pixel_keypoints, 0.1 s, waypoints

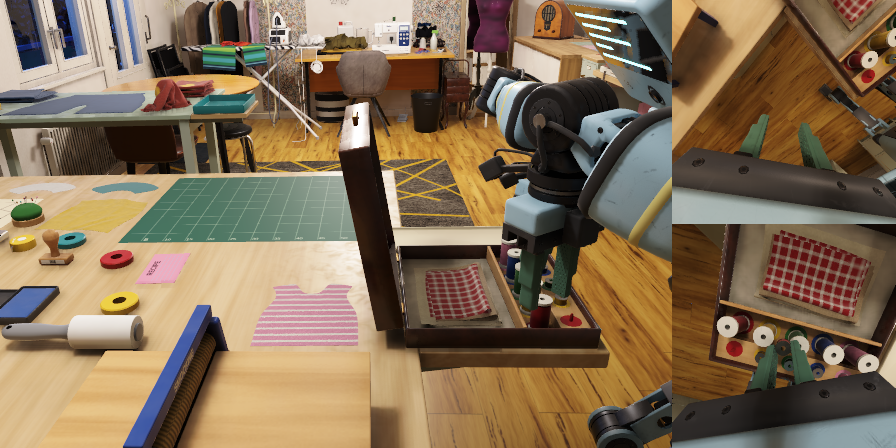R 328 56 933, -14 93 33, -42 -36 83, 20. L 245 79 656, 3 91 40, 88 -22 43, 42. Base. Camera 523, -3 -92 -40

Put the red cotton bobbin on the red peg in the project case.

R750468429731581438720566438 L720456501726588500688609501 B500500500
